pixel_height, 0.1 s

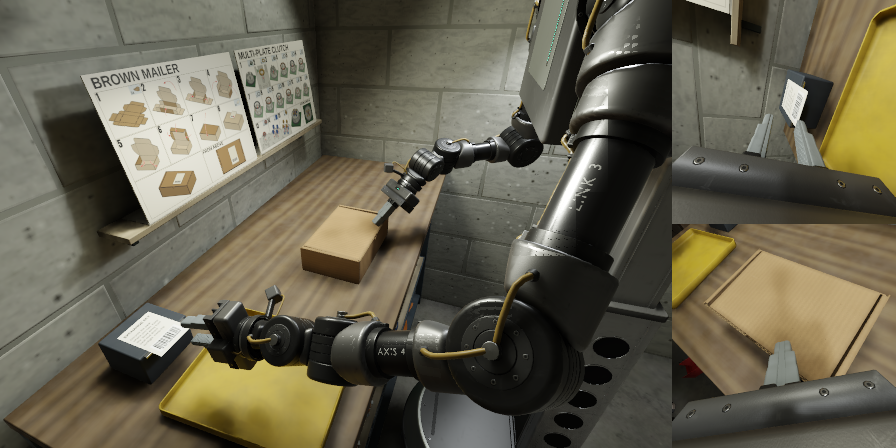R 108 517 861, -66 70 -27, -39 0 92, 0. L -264 477 429, -90 27 35, 25 96 -10, 31. Base. Camera 604, -1 52 85, 100 3 0

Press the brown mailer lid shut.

R376221083500500499500 L192332120 B500500500
